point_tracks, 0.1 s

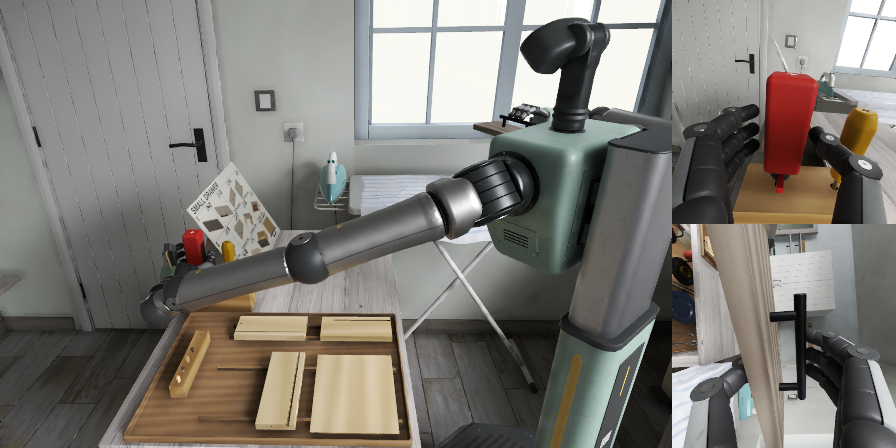R 557 -299 1401, -93 19 -32, -4 -90 -43, 47, tips 0 -34 145, 23 31 146, 0 31 146, -23 31 146. L -364 81 1176, 5 -42 90, 100 -1 -6, 58, tips 0 39 145, 23 -36 147, 0 -37 147, -23 -36 147. Base. Camera 725, -2 -91 -42
0: (546.5, 121.0, 1.439)
1: (514.7, 136.4, 1.415)
2: (517.6, 114.6, 1.386)
3: (0.000, -0.034, 0.145)
4: (0.023, 0.031, 0.146)
5: (0.000, 0.031, 0.146)
6: (-0.023, 0.031, 0.146)
10: (177.2, 279.2, 1.067)
11: (208.7, 254.2, 1.174)
12: (179.3, 254.4, 1.178)
13: (0.000, 0.039, 0.145)
14: (0.023, -0.036, 0.147)
15: (0.000, -0.037, 0.147)
16: (-0.023, -0.036, 0.147)
base: (0.000, 0.000, 0.000)

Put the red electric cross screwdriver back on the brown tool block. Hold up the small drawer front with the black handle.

0: (546.6, 120.8, 1.439)
1: (515.1, 133.8, 1.411)
2: (517.4, 116.8, 1.389)
3: (0.000, 0.003, 0.130)
4: (0.023, 0.010, 0.141)
5: (0.000, 0.010, 0.140)
6: (-0.023, 0.011, 0.141)
10: (176.9, 279.2, 1.068)
11: (208.5, 254.2, 1.174)
12: (178.9, 254.4, 1.178)
14: (0.023, -0.038, 0.147)
16: (-0.023, -0.037, 0.147)
